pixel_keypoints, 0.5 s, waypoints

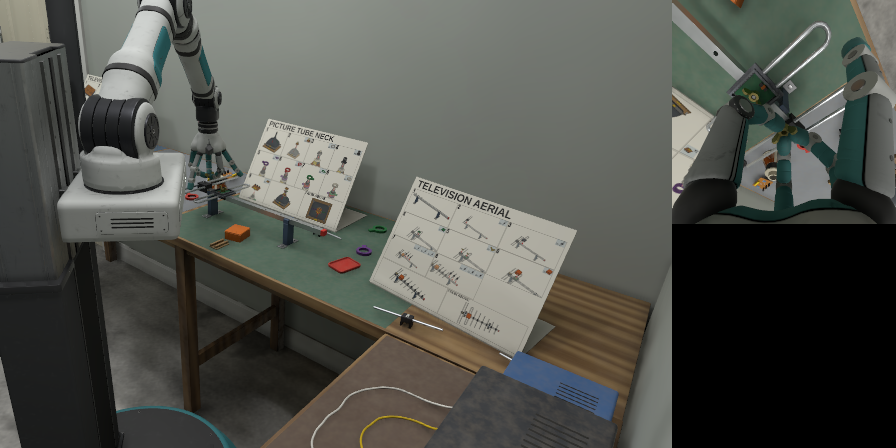R -399 -145 1625, -7 92 39, -77 -30 57, 9, tips 0 -12 132, 94 -31 143, 7 10 132, -8 10 132, -98 -32 141. Base. Camera 676, 7 -91 -40

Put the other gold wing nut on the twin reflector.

R367376521371431523366429518t500504498i500500500m498498498r502498499l497499498 B500500500
